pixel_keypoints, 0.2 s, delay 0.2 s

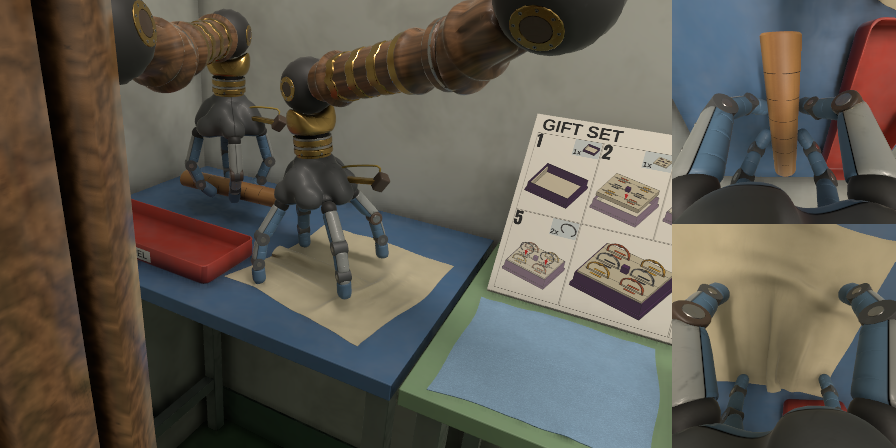R -22 61 923, 6 93 36, -94 17 -28, 190, tips 0 -105 179, 105 0 179, -1 105 179, -106 0 179. L -202 -72 1090, -5 91 42, 30 41 -86, 56, tips 0 39 178, 38 -4 178, 3 -37 178, -38 3 178. Base. Camera 466, 6 -91 -41

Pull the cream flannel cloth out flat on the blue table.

R479438497536526493430558502t500512500i483500500m501485500r516500500 L394353500398452506394435494t500494497i490504496m497509496r509496496
